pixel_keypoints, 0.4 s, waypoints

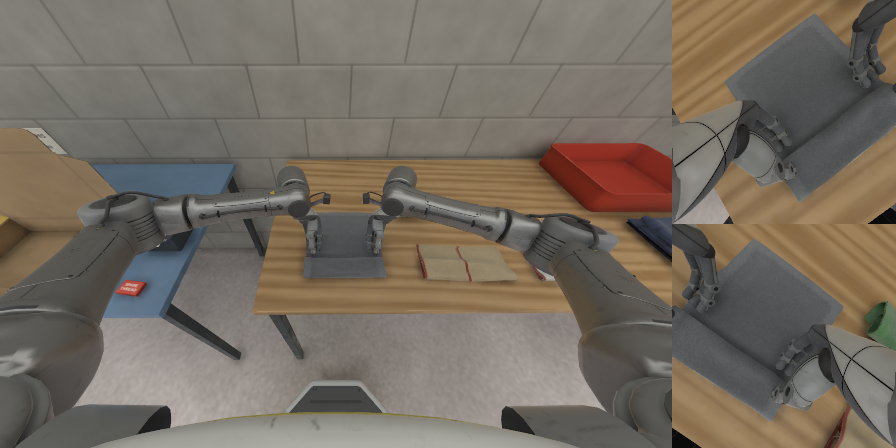R 121 78 716, -9 98 17, -11 -17 98, 26, tips 15 30 134, 25 72 135, 6 72 135, -11 72 132. L -67 79 717, 8 98 16, -12 17 -98, 27, tips 15 -29 134, 24 -72 135, 6 -72 135, -11 -72 131. Base. Head 0 49. Camera 643, 0 -66 -75

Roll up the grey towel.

R545483430539540486537531469t500500500i500500500m500500500r500501500 L472483431477543473480528482t500500500i500500500m500500500 B500500500
